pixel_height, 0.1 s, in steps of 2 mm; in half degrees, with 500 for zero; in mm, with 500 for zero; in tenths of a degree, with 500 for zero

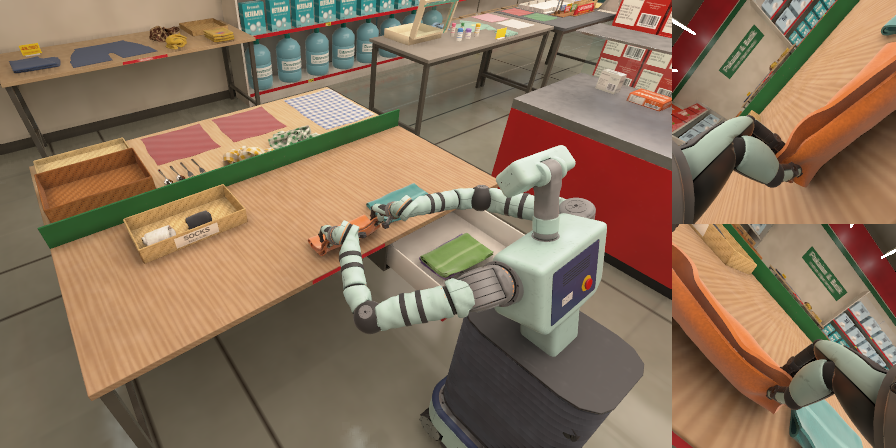R 152 998 1211, -15 97 20, -57 -25 78, 4, tips 14 28 105, 19 44 106, 3 45 105. L -33 997 1088, -15 97 20, 56 25 -79, 5, tips 14 -26 105, 18 -42 105, 3 -44 105. Base. Camera 1814, 0 64 77, 100 0 0

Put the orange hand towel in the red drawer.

R373216416500500500496t502523490i497484493m501492496 L325238416500500500495t501474490i497516492m501508496
